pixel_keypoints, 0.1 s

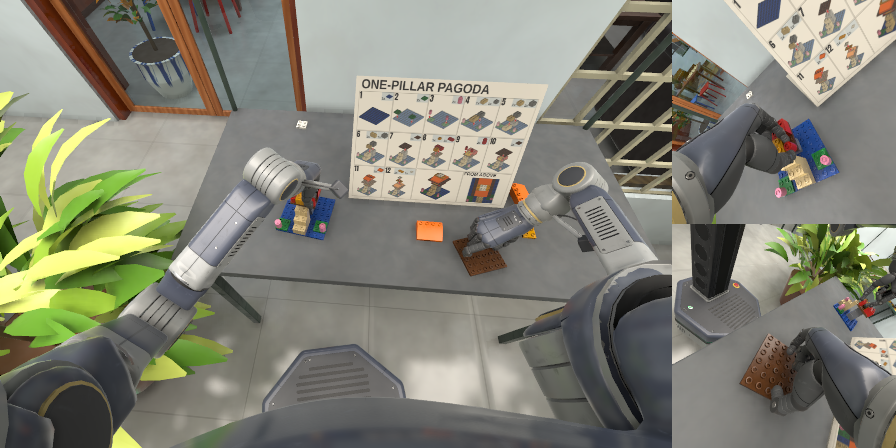R 355 68 693, 0 51 86, -97 21 -13, 36, tips 15 11 112, 15 82 113, 6 44 75, -10 40 66, -21 39 59. L -58 -60 675, 0 51 86, -23 84 -50, 7, tips 16 -31 125, 16 -60 126, 6 -46 63, -10 -43 56, -22 -42 51. Base. Camera 643, 0 -51 -86

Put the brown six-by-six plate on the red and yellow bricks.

R666507511653538510630547508t500499501i500500500m500500500r500499499l500500500 L470404485472465484476449490t500501500i500498500m500500500r500500500l500500500 B500500500
